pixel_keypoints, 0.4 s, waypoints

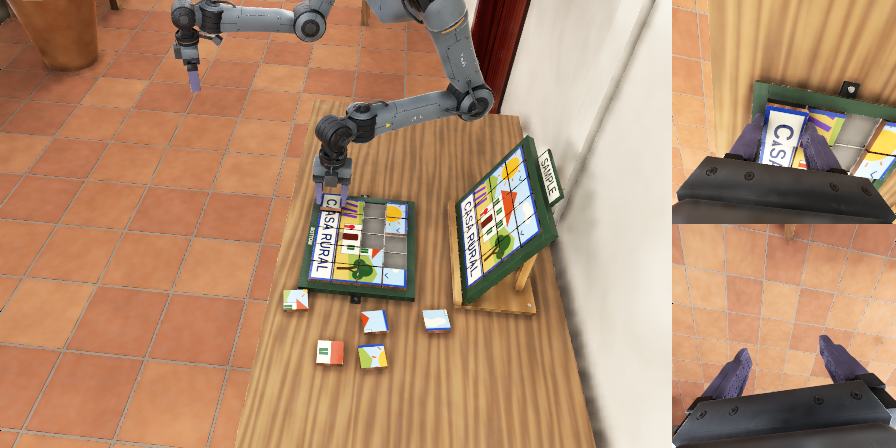R -443 -454 1757, -3 71 71, 24 69 -68, 94. L -11 -67 1467, -3 71 71, 99 9 -5, 54. Base. Camera 1873, 3 -71 -71

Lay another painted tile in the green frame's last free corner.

R353229500 L496411504507465504483462503 B500500500
